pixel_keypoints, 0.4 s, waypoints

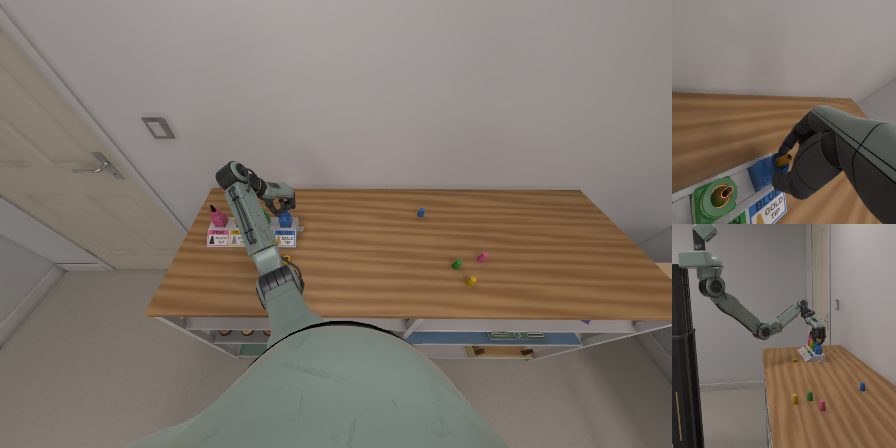R -205 -56 870, 0 64 77, 80 -46 38, 16, tips 15 31 149, 23 79 149, 9 54 84, -14 50 75. Base. Head 5 50. Camera 758, 0 -64 -77

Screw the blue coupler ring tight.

R440442500440481497452473502t504494499i497506499m500500499r500500499 B500500500 E501500
